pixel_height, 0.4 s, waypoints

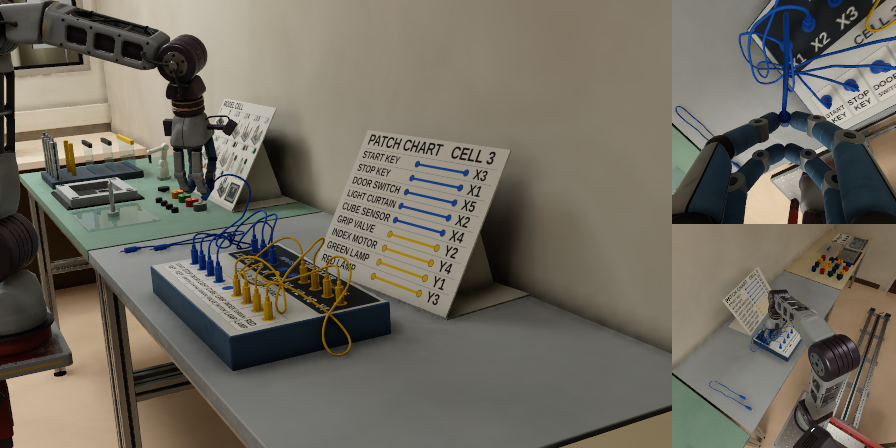R -286 315 1685, -1 98 21, -22 20 -96, 8, tips 18 -10 147, 18 13 147, -18 6 145, -18 -6 145. Base. Camera 510, -1 23 97, 100 6 0

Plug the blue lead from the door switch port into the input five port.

R249196189486479458492t500509496i500486494m500491496r500509496
